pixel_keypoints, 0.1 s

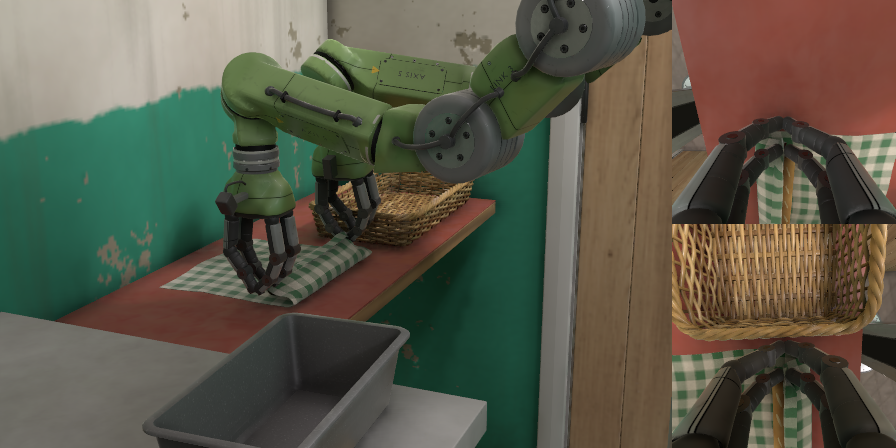R 23 5 1496, 11 91 41, 89 10 -44, 0, tips 18 -4 147, 18 6 148, -18 9 148, -18 -7 148. L -98 73 1271, 3 96 27, -89 -10 44, 0, tips 18 4 147, 18 -7 147, -18 -8 148, -18 7 148. Base. Camera 452, -2 -96 -27

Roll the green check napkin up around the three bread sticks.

R501396502494499507525505497t500477499i500522499m500520499r500478498 L418449501405575508439582496t500523499i500479499m500479498r500521498 B500500500
